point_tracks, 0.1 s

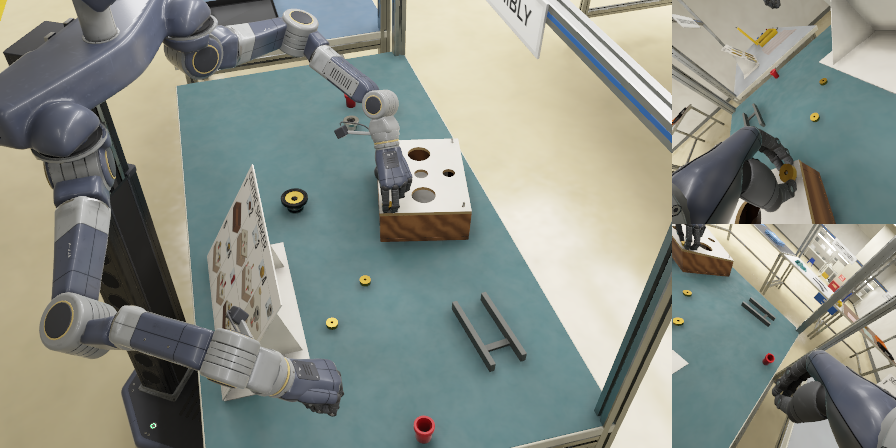R -31 291 1074, 5 72 69, 94 -27 21, 0, tips 15 43 124, 24 50 125, 6 51 125, -10 41 60, -21 41 55. L 123 -50 1601, 5 72 69, -21 -67 71, 18, tips 14 -29 124, 24 -62 126, 5 -63 125, -11 -43 56, -22 -41 51. Base. Camera 2012, -5 -72 -69
0: (310.4, 359.7, 0.991)
1: (310.2, 404.8, 1.072)
2: (321.9, 400.7, 1.076)
3: (0.015, 0.043, 0.124)
4: (0.024, 0.050, 0.125)
5: (0.006, 0.051, 0.125)
6: (-0.010, 0.041, 0.060)
7: (-0.021, 0.041, 0.055)
10: (385.9, 163.4, 1.518)
11: (383.9, 197.2, 1.615)
12: (388.1, 207.5, 1.588)
13: (0.014, -0.029, 0.124)
14: (0.024, -0.062, 0.126)
15: (0.005, -0.063, 0.125)
16: (-0.011, -0.043, 0.056)
17: (-0.022, -0.041, 0.051)
base: (0.000, 0.000, 0.000)

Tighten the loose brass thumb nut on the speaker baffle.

0: (310.3, 359.5, 0.991)
1: (310.2, 404.6, 1.072)
2: (321.9, 400.6, 1.076)
3: (0.015, 0.046, 0.123)
4: (0.023, 0.048, 0.124)
5: (0.006, 0.050, 0.124)
10: (386.3, 163.1, 1.518)
11: (386.1, 199.0, 1.610)
12: (386.0, 205.5, 1.593)
13: (0.015, -0.045, 0.119)
14: (0.022, -0.054, 0.123)
15: (0.005, -0.054, 0.122)
